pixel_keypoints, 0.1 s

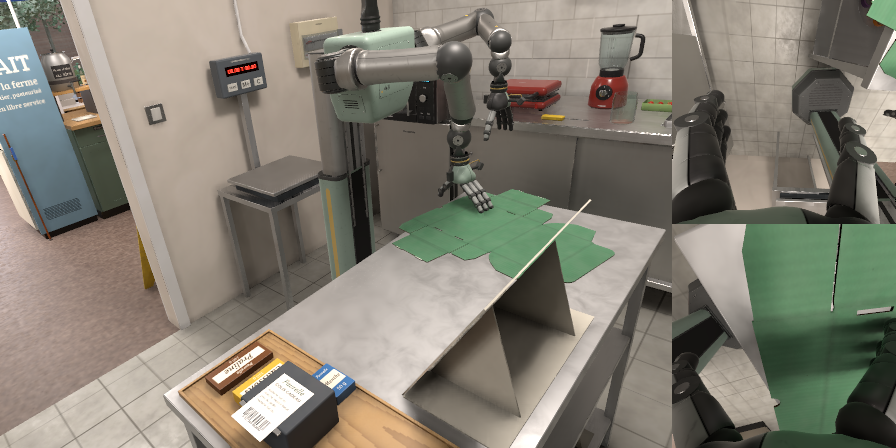R 431 -67 1539, 15 90 40, 52 27 -81, 126, tips 0 -102 125, 23 103 128, 0 103 128, -23 103 128. L 600 -347 1684, 10 89 45, -69 38 -61, 126, tips 0 76 145, 23 -74 147, 0 -74 147, -23 -74 147. Base. Camera 1516, -11 -89 -44

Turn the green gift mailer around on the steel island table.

R617421510602461512633479515t500500500i500497502m500497503r500495503 L660312500649368500667353500 B500500500
